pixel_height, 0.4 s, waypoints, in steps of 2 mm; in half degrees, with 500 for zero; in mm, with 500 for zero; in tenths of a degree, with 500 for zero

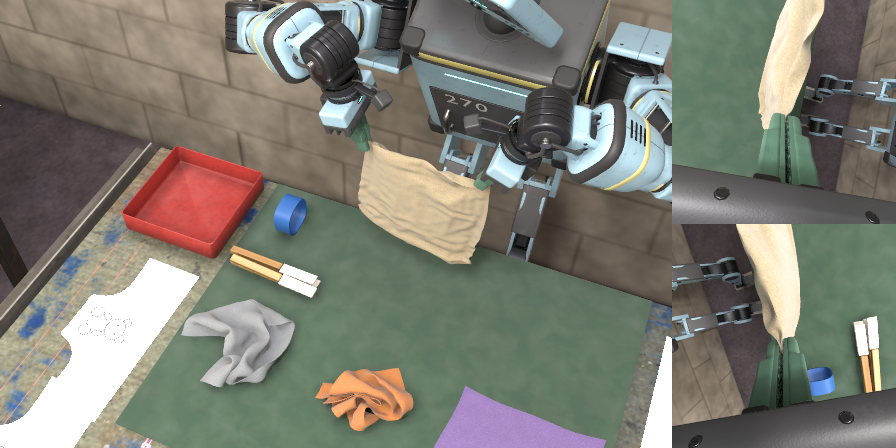R 15 994 1052, 25 97 2, -44 14 -89, 2. L 211 998 956, -32 90 29, 44 -13 89, 2. Base. Camera 2158, -3 75 66, 100 3 0

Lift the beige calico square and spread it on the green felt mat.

R379136580505500498498 L500175577504500497501 B500500500
